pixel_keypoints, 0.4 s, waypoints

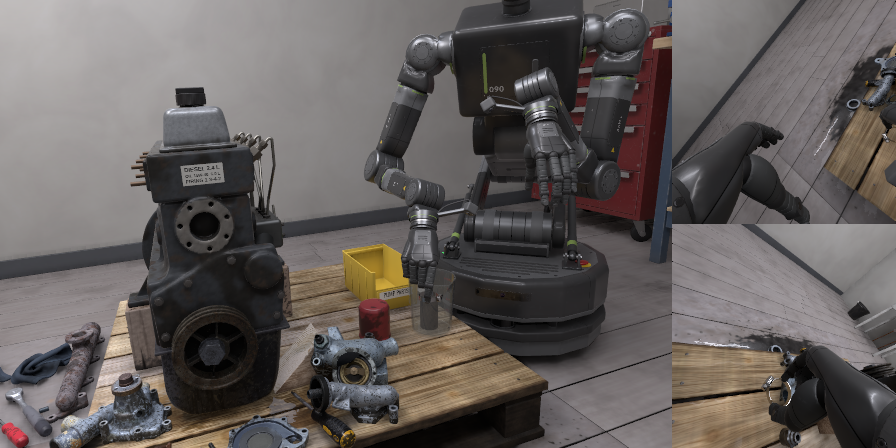R 201 150 976, 5 97 24, -25 25 -94, 22, tips 15 21 124, 15 71 125, 6 45 63, -10 41 57, -22 41 52. L 407 -65 903, 6 95 31, 9 -31 95, 96, tips 15 12 123, 21 -106 124, 4 -106 125, -13 -107 122, -28 -104 102. Camera 703, -5 -97 -25

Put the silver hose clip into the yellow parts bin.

R568502598567572588569578604t501515497i502486497m500500499r500501499l500500500 L704361500
